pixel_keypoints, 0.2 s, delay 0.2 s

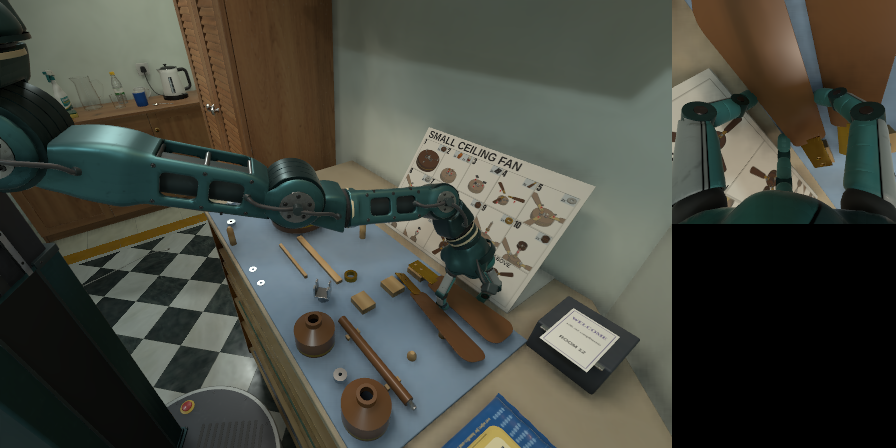R 272 150 701, 11 77 62, -91 -18 38, 72, tips 0 -43 152, 41 24 153, -37 21 152. Base. Camera 566, -2 -81 -58

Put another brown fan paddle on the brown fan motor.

R630540497641605501604592494t500501500i493496499m502499500 B500500500
